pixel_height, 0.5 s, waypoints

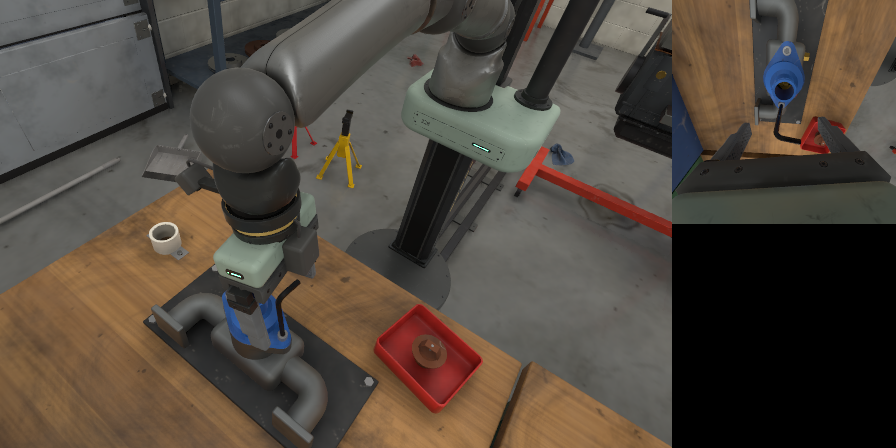R -16 394 245, 16 98 -8, 42 1 91, 96. Base. Camera 583, 8 73 68, 99 -11 0

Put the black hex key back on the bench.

R278301181475532461500 B500500500
